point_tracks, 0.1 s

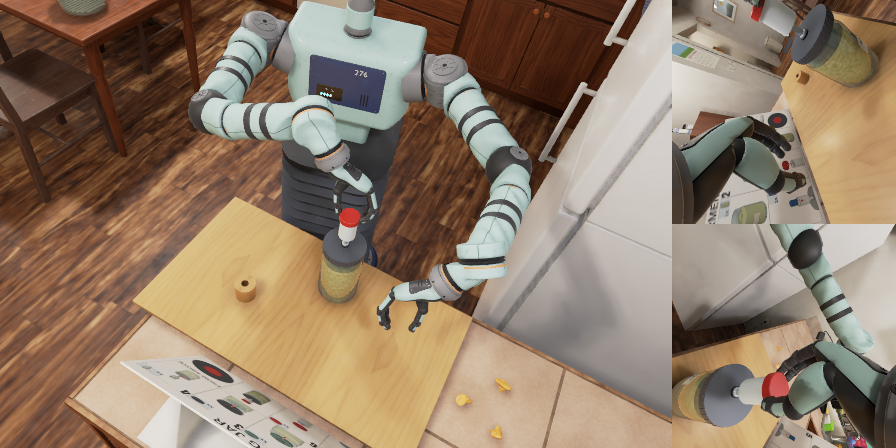R 30 -21 975, -15 81 57, 97 24 -8, 33, tips 14 16 105, 17 61 105, 3 62 105. L 119 184 920, -16 86 48, 98 21 -4, 33, tips 13 -16 105, 18 -62 105, 3 -62 105. Base. Camera 1930, 10 -63 -77
0: (361.3, 158.4, 0.907)
1: (337.1, 209.1, 0.978)
2: (363.5, 215.6, 0.973)
3: (0.014, 0.016, 0.105)
4: (0.017, 0.061, 0.105)
5: (0.003, 0.062, 0.105)
10: (414.6, 269.6, 0.863)
11: (413.1, 325.6, 0.919)
12: (385.2, 319.5, 0.922)
13: (0.013, -0.016, 0.105)
14: (0.018, -0.062, 0.105)
15: (0.003, -0.062, 0.105)
base: (0.000, 0.000, 0.000)

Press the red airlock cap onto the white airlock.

0: (361.6, 156.8, 0.905)
1: (341.1, 208.8, 0.975)
2: (360.2, 213.4, 0.972)
3: (0.015, 0.039, 0.099)
4: (0.017, 0.047, 0.101)
5: (0.003, 0.053, 0.102)
10: (414.6, 269.3, 0.863)
11: (413.2, 325.4, 0.920)
12: (385.2, 319.2, 0.922)
13: (0.013, -0.016, 0.104)
14: (0.018, -0.063, 0.105)
